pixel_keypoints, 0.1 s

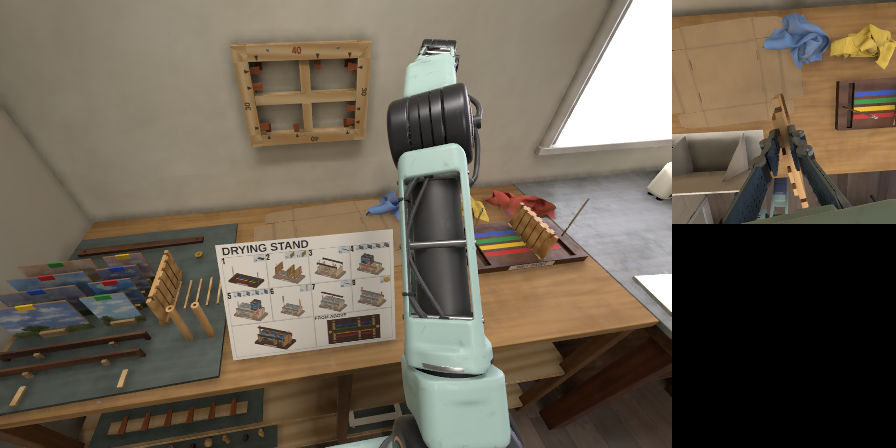R 210 -133 782, 1 74 67, 94 -24 25, 15. Base. Camera 745, 0 -75 -67

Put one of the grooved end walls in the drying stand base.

R584362500572426501581423498 B500494500
